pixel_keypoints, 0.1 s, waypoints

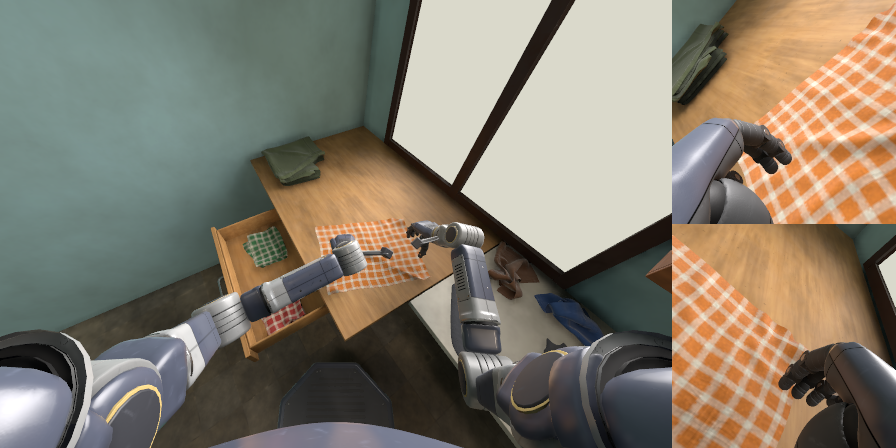R 281 72 793, 0 61 80, -21 -78 59, 69, tips 14 5 125, 21 89 126, 4 89 125, -13 89 122, -28 91 109. L 39 113 761, 0 60 80, 7 80 -60, 69, tips 15 -5 124, 24 -88 125, 6 -89 125, -10 -40 66, -22 -39 60. Base. Head 0 52. Camera 1507, 0 -62 -79

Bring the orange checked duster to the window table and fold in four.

R584485487579532492570505485t500500500i500500500m500500500r500500500l500499500 L499503493500550498498520490t500500500i500501500m500500500r500499499l501499499 B500501500 E501502
